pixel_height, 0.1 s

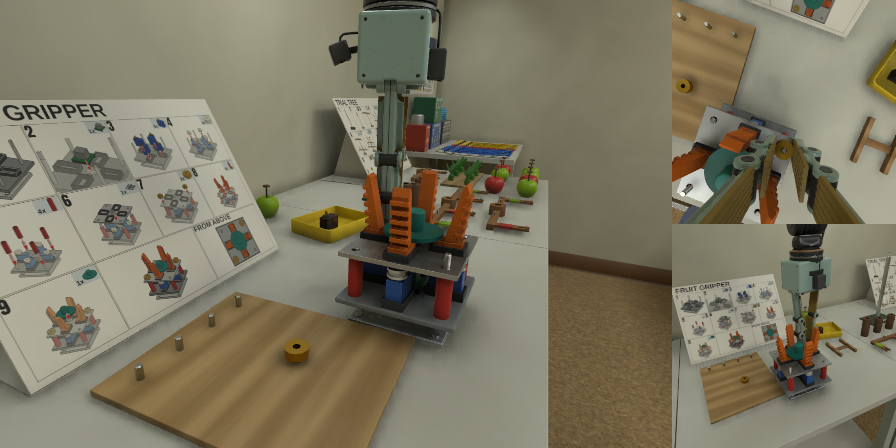R 76 151 543, 0 100 0, 24 0 97, 24. Base. Camera 278, 1 31 95, 100 -2 0

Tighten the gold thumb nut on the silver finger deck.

R387206127500542500476 B500500500
